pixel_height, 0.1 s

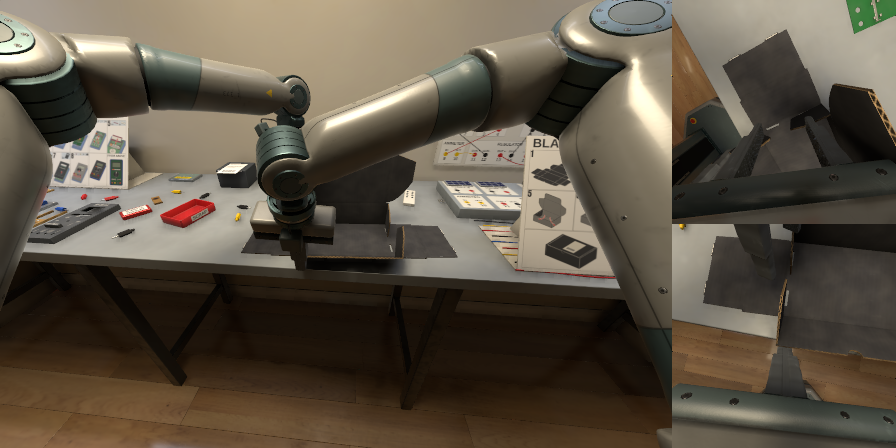R -75 326 362, -6 94 35, 100 7 -3, 0. L -95 281 504, 1 100 -5, 33 4 94, 69. Base. Head 0 32. Camera 363, 0 53 85, 100 0 0

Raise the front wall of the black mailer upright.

R301248058508500500500 L298214074497500501499 B500500500
